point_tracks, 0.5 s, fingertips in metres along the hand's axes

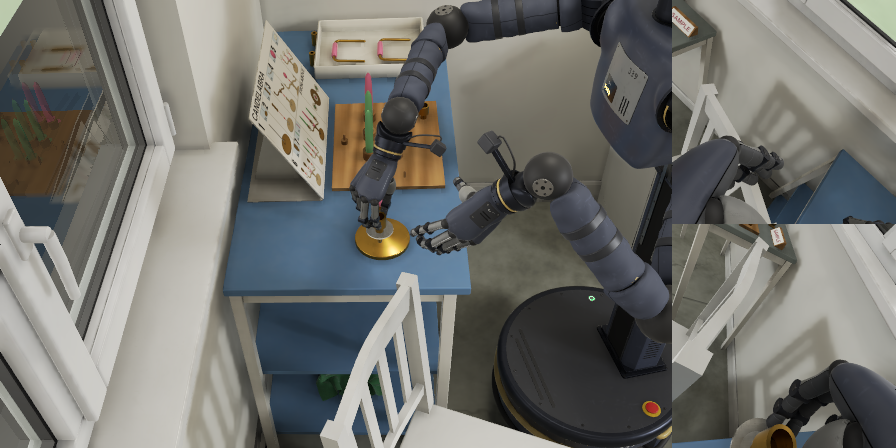R 89 -13 1605, 5 69 72, -58 61 -54, 23, tips 13 26 124, 25 63 126, 6 64 125, -10 40 63, -21 39 57. L 177 -27 1323, -36 -14 92, 61 -78 12, 96, tips 15 12 123, 21 -106 124, 4 -106 125, -13 -107 122, -28 -104 102. Base. Camera 1332, -6 -70 -72
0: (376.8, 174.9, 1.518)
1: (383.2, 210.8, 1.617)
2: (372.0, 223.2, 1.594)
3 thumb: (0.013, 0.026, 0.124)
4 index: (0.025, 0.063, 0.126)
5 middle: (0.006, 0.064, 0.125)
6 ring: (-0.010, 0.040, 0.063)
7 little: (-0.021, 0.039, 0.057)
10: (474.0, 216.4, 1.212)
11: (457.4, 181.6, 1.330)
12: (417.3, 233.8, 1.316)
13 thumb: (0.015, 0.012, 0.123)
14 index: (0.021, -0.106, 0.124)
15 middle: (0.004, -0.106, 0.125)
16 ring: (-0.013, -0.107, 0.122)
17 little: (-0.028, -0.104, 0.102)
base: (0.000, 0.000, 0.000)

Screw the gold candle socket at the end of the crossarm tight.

0: (376.3, 174.9, 1.519)
1: (384.2, 217.0, 1.604)
2: (371.0, 217.4, 1.606)
3 thumb: (0.016, 0.037, 0.121)
4 index: (0.023, 0.055, 0.124)
5 middle: (0.006, 0.059, 0.124)
6 ring: (-0.010, 0.041, 0.057)
7 little: (-0.021, 0.039, 0.053)
10: (474.2, 216.2, 1.212)
11: (457.6, 181.4, 1.330)
12: (417.4, 233.6, 1.316)
